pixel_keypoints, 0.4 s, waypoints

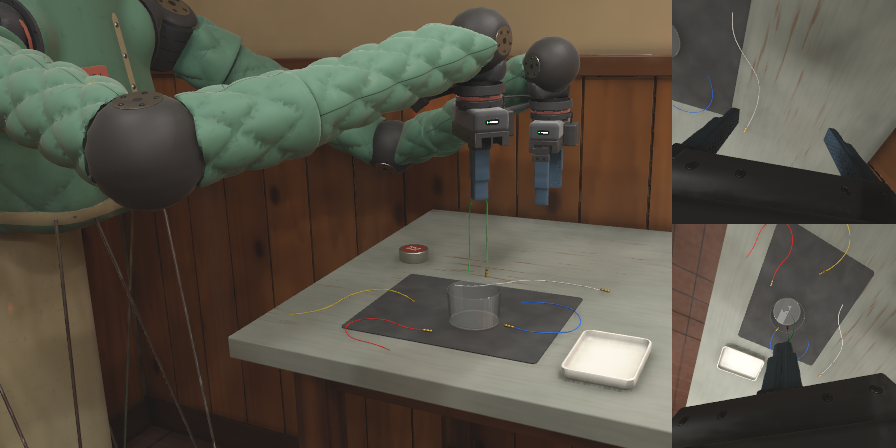R 203 -47 1122, 5 96 28, -14 -27 95, 0. L 360 -59 1341, 6 96 28, 42 -28 86, 110. Camera 487, -6 -96 -28

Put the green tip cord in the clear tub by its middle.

R641346496642475496638470496 L712341500717433500702461500
